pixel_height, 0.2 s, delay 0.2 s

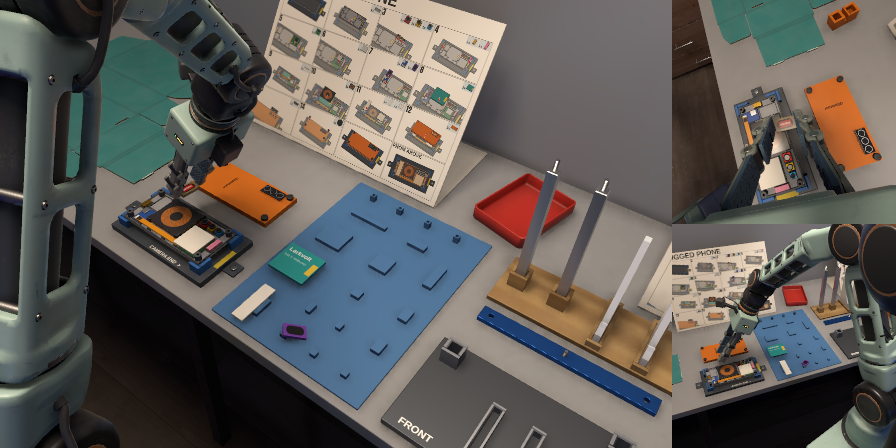R -216 586 723, -37 87 33, 68 1 73, 31. Base. Camera 671, 1 68 73, 100 -1 0

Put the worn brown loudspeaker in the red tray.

R265179086493528494494 B500500500
